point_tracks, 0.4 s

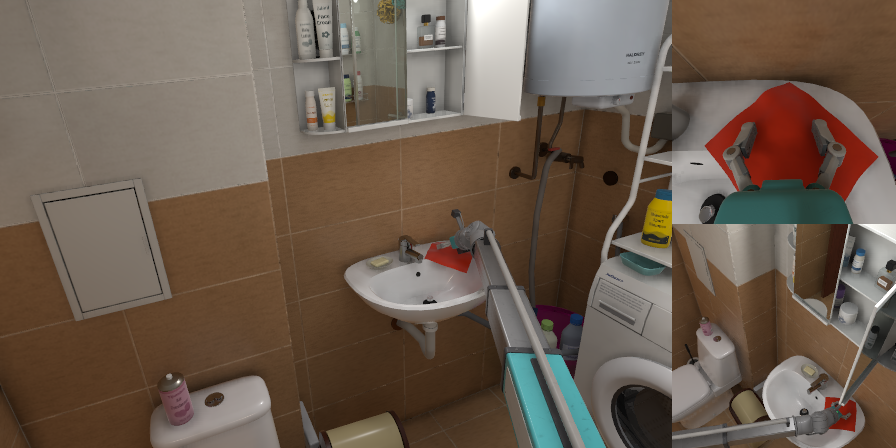R 390 73 1499, -27 20 94, 93 -21 31, 60. Camera 1531, -8 -92 -38
0: (465.4, 237.9, 1.386)
1: (436.6, 246.3, 1.486)
2: (455.9, 241.3, 1.511)

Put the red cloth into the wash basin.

0: (464.3, 238.8, 1.390)
1: (436.6, 249.3, 1.490)
2: (456.0, 244.1, 1.514)
